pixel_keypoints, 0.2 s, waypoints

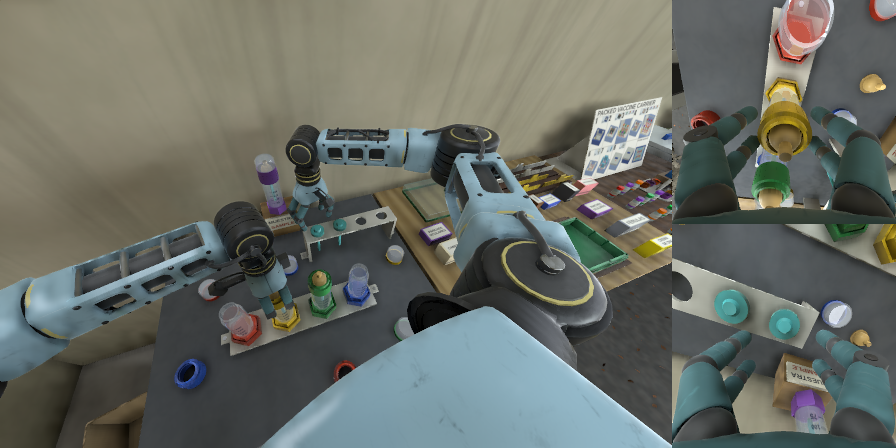R -66 -22 643, 0 65 76, -78 48 -41, 67, tips 19 -42 131, 19 41 131, -19 41 131, -19 -42 131. L -133 155 492, 0 65 76, -49 -66 57, 55, tips 19 35 131, 19 -35 131, -19 -35 131, -19 35 131. Base. Camera 630, 0 -65 -76

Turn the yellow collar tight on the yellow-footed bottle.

R472438500489476503462499497t500500500i500501501m500500500r500499500 L425562502425594478452613527i500500500r500500500 B500500500
